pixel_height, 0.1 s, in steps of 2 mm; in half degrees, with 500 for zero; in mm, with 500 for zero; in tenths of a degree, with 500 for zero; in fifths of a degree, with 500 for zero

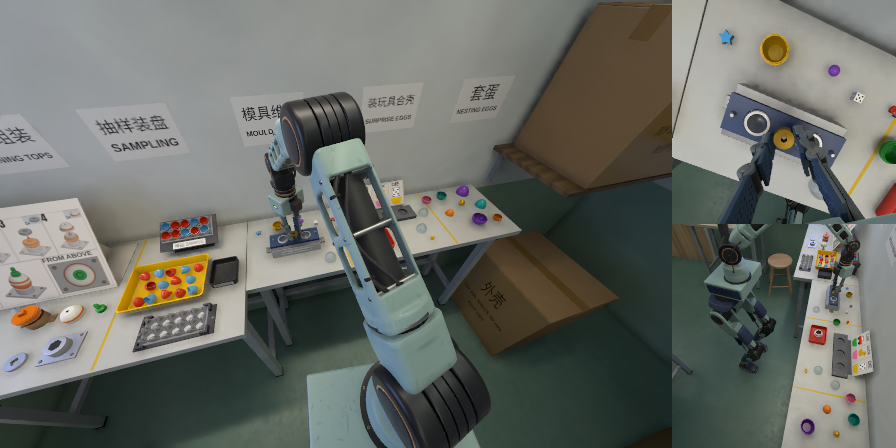R -155 613 552, 0 100 0, 61 0 79, 29. Base. Head -9 46. Camera 1494, 0 72 69, 100 0 0

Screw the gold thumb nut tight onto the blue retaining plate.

R293231440500499500509 B500500500 E501500
